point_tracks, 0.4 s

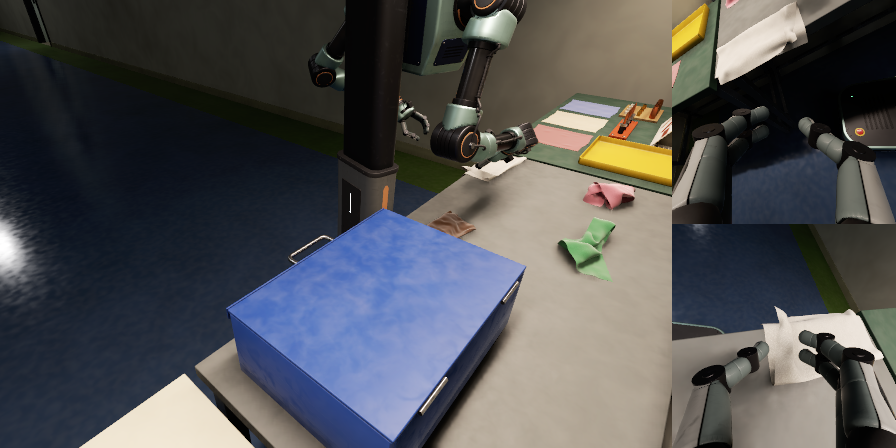R 531 -226 1417, -14 15 98, 77 -61 20, 32, tips 0 -25 145, 12 24 147, -12 24 147. L 357 -380 1657, 62 78 -3, -77 61 -19, 32, tips 0 25 145, 12 -24 146, -12 -24 146. Base. Camera 1458, 0 -84 -54
0: (501.0, 149.0, 1.299)
1: (477.5, 164.2, 1.412)
2: (487.6, 155.8, 1.422)
3: (0.000, -0.025, 0.145)
4: (0.012, 0.024, 0.147)
5: (-0.012, 0.024, 0.147)
10: (402.0, 110.6, 1.660)
11: (415.3, 136.2, 1.652)
12: (424.4, 129.2, 1.662)
13: (0.000, 0.025, 0.145)
14: (0.012, -0.024, 0.146)
15: (-0.012, -0.024, 0.146)
base: (0.000, 0.000, 0.000)

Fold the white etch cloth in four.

0: (505.6, 147.1, 1.299)
1: (481.7, 165.4, 1.407)
2: (487.8, 155.0, 1.421)
5: (-0.012, 0.023, 0.147)
10: (405.2, 116.7, 1.649)
11: (418.2, 143.5, 1.639)
12: (432.0, 130.7, 1.641)
13: (0.000, 0.038, 0.146)
14: (0.012, -0.037, 0.146)
15: (-0.012, -0.038, 0.146)
